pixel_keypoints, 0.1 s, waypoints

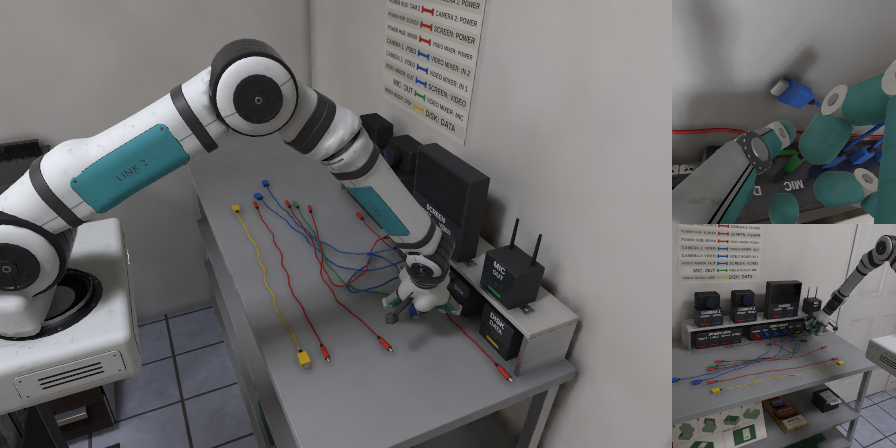R 182 171 1041, 9 49 86, 13 -87 48, 20, tips 0 0 147, 26 -9 108, 16 22 108, -16 21 109, -25 -8 109. Base. Camera 755, 0 -85 -53

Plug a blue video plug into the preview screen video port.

R589573528582628516580600523t500499500i500500501m500500501r500500500l501500502 B500500500
